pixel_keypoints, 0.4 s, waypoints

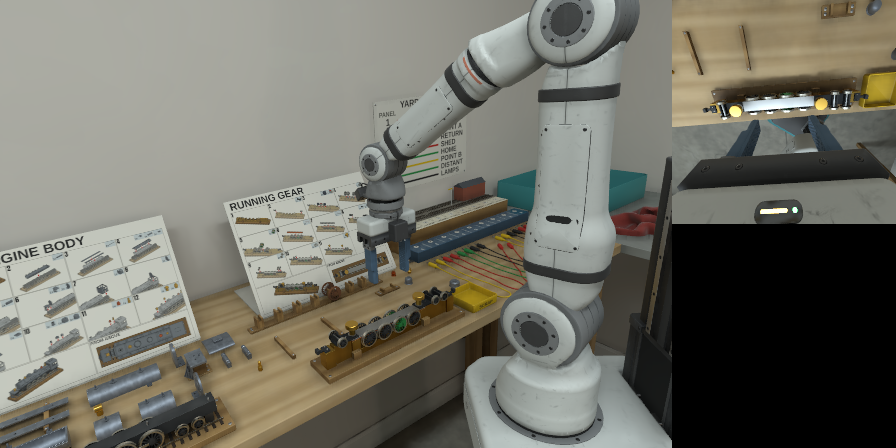R 107 94 869, 9 94 33, 84 -25 49, 70. Base. Camera 1403, -9 -94 -33

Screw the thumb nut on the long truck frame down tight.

done
